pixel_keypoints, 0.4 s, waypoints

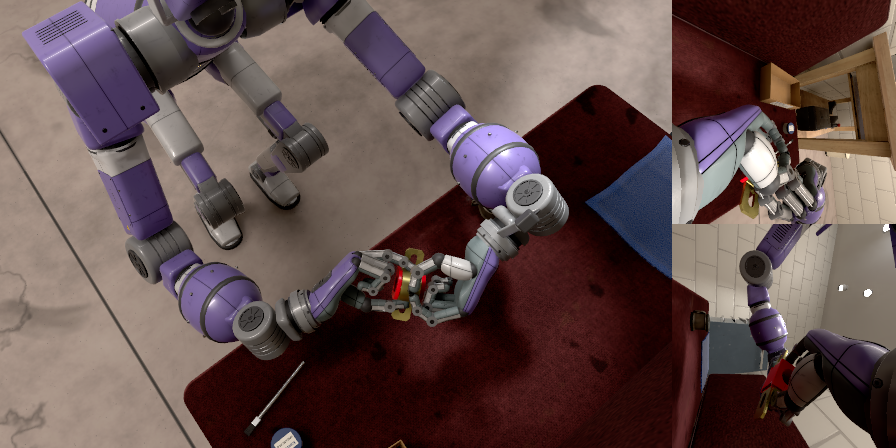R 101 93 870, 98 19 0, 19 -97 -17, 24, tips 17 21 124, 17 76 125, 6 45 63, -10 43 56. L 100 101 834, -99 11 6, -12 -97 -19, 0, tips 19 -36 106, 20 -53 108, 7 -45 62, -10 -44 55. Camera 986, -6 -46 -89

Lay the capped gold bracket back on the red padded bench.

R488568497565605495569578498t496519495i501483497m500500500r500500500 L652593499566594499568618499t500492497i501510493r500501501
